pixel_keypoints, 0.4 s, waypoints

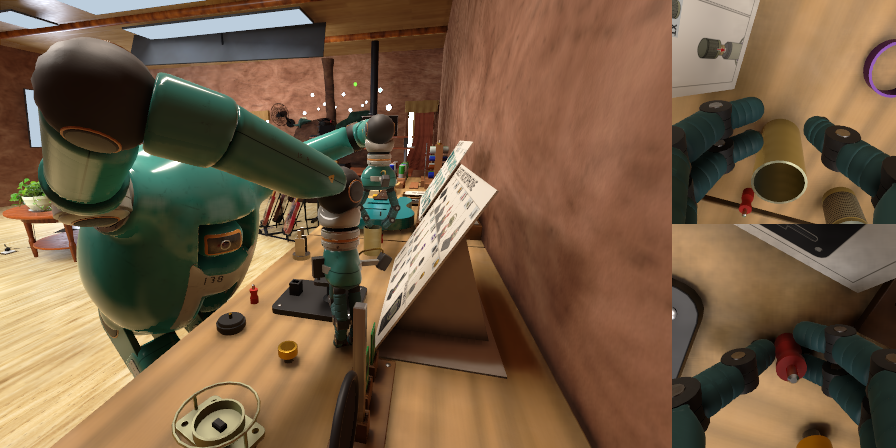R 11 179 533, 2 98 19, 26 17 -95, 10, tips 0 -14 146, 12 14 147, -12 14 147. L 109 -6 852, 0 97 25, -100 2 -5, 25, tips 0 21 145, 12 -20 147, -12 -21 146. Base. Camera 328, -1 -97 -26

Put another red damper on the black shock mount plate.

R504555500504654491507663509t500508496i500495498m500492497 L541427500534495500547495500t500500500i500500500m500500500 B500500500
